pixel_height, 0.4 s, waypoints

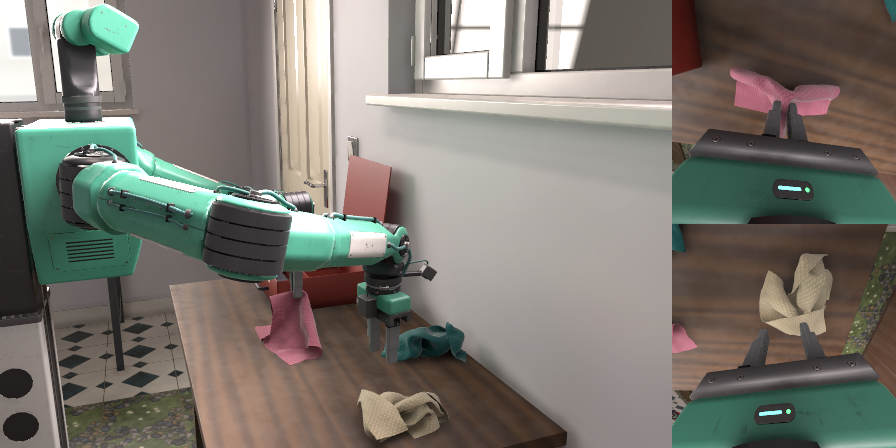R 80 490 1034, 0 100 0, 49 0 -87, 46. L -103 492 1374, 0 100 0, 38 0 -93, 11. Base. Camera 618, 0 23 97, 100 2 0

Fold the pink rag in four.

R382350128 L297273167500501500495 B500500500
